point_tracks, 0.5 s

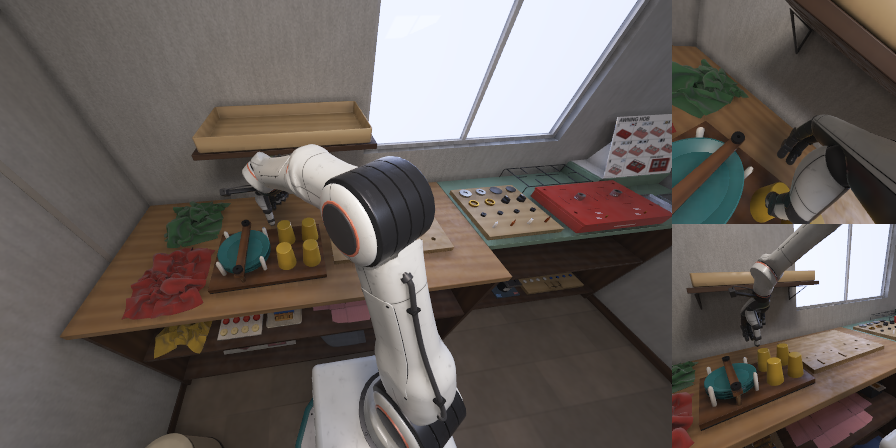R -245 -39 843, -2 70 71, -26 -69 67, 60, tips 21 26 176, 33 107 178, 9 107 178, -14 57 94, -30 56 84. Base. Head -8 45. Camera 1590, 0 -71 -70
0: (263.3, 186.4, 0.758)
1: (270.6, 219.8, 0.816)
2: (269.3, 205.7, 0.870)
3: (0.021, 0.026, 0.176)
4: (0.033, 0.107, 0.178)
5: (0.009, 0.107, 0.178)
6: (-0.014, 0.057, 0.094)
7: (-0.030, 0.056, 0.084)
base: (0.000, 0.000, 0.000)
head: (-0.141, 0.780)

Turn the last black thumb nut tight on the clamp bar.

0: (295.3, 182.8, 0.714)
1: (300.8, 218.4, 0.771)
2: (297.5, 203.9, 0.826)
4: (0.034, 0.108, 0.178)
5: (0.009, 0.108, 0.178)
